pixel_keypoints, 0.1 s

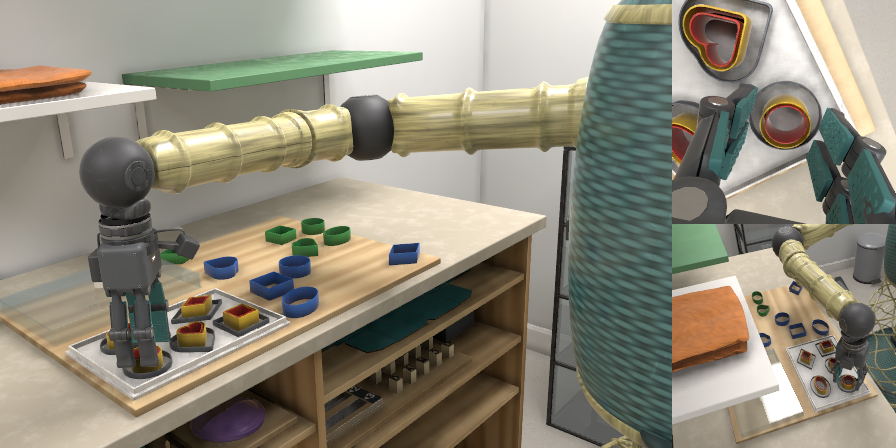R -255 156 891, 5 95 31, 0 31 -95, 55. Camera 469, -4 -95 -31

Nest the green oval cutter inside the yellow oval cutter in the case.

R300523505320631504306669505
